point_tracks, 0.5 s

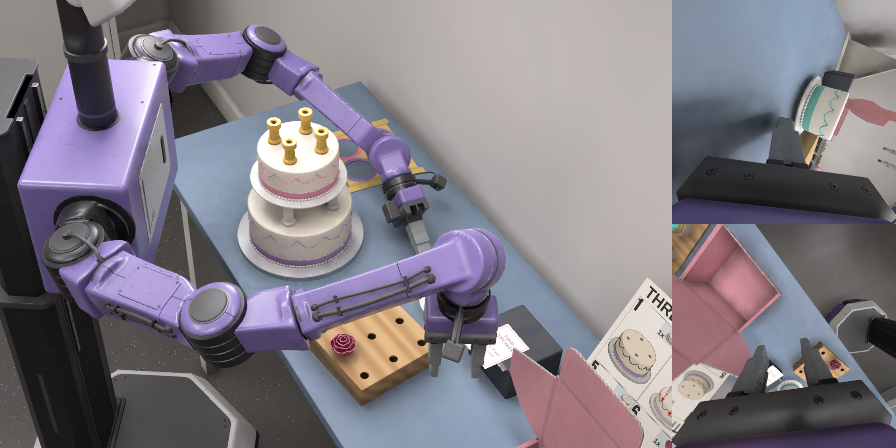R 166 197 1491, 0 72 69, -100 -3 2, 46. L 171 56 2050, 33 92 -22, 20 -29 -93, 0. Base. Camera 1474, 1 -72 -69
0: (461.0, 306.2, 1.408)
1: (477.2, 364.5, 1.490)
2: (430.0, 363.1, 1.492)
10: (402.6, 194.9, 2.076)
11: (425.2, 250.6, 2.041)
12: (422.3, 253.4, 2.060)
base: (0.000, 0.000, 0.000)

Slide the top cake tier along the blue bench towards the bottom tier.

0: (460.9, 306.0, 1.408)
1: (477.1, 364.4, 1.490)
2: (429.9, 362.9, 1.492)
10: (409.6, 204.4, 2.056)
11: (433.9, 259.8, 2.014)
12: (428.7, 264.4, 2.046)
